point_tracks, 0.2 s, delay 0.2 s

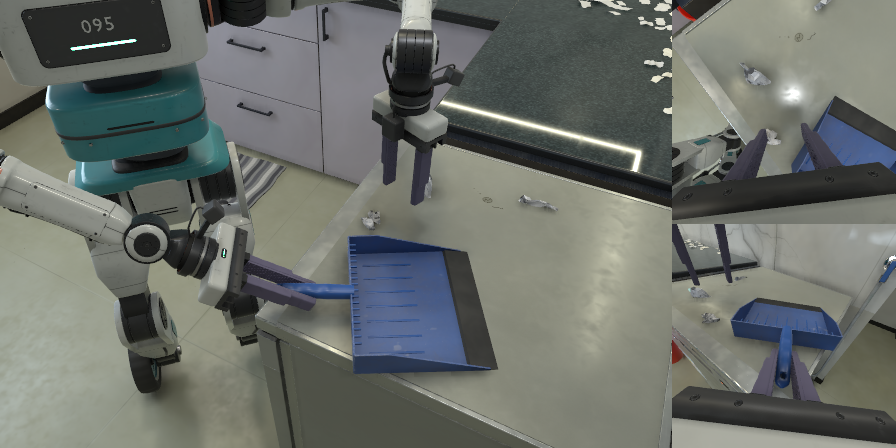R -48 113 882, 86 36 37, 3 69 -72, 22. L 121 -67 992, 2 73 68, 62 53 -58, 62. Camera 728, -2 -72 -69
0: (236.0, 268.8, 0.837)
1: (305.4, 283.2, 0.897)
2: (305.0, 304.0, 0.866)
10: (406.8, 129.4, 0.910)
11: (418.3, 197.3, 0.968)
12: (386.8, 174.8, 1.016)

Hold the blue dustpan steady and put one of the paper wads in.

0: (235.7, 269.1, 0.837)
1: (305.0, 288.7, 0.890)
2: (304.8, 298.5, 0.875)
10: (415.8, 117.8, 0.939)
11: (430.6, 180.8, 1.005)
12: (391.3, 165.7, 1.040)
